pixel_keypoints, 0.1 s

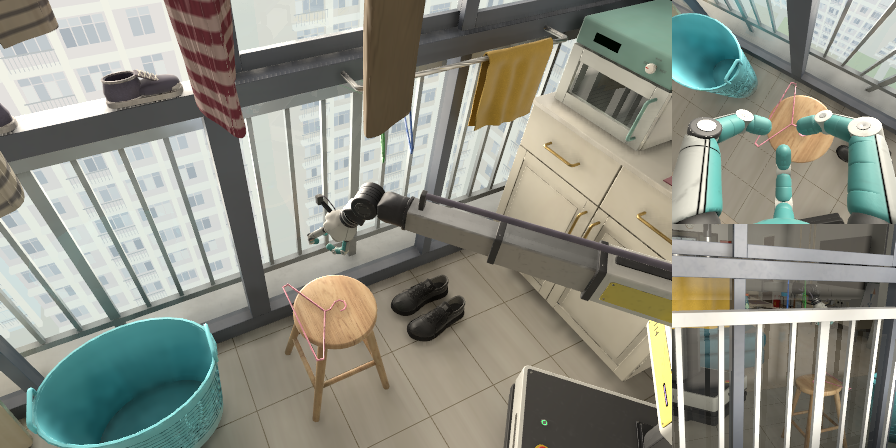R -39 49 1293, -48 42 77, 82 -9 56, 32, tips 0 -24 133, 21 12 132, -21 11 132. Camera 1768, 0 -70 -72

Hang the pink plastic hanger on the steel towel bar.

R506505513477533510494530514t500500500i501501500m500500500
